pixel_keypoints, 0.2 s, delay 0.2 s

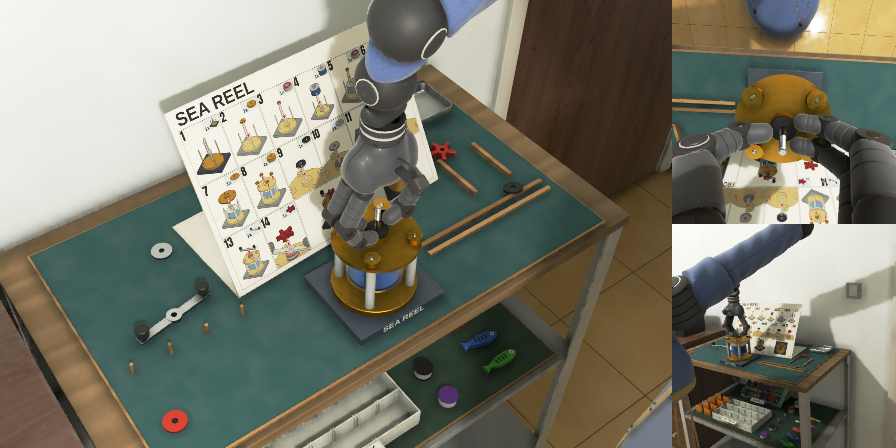R 57 7 1236, -1 69 72, -82 41 -40, 22, tips 0 -25 159, 15 21 161, -15 18 160. Base. Camera 1039, 1 -69 -72

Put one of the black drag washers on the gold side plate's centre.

R544381475554467479525489475t500493500i500508500m500508500 B500500500
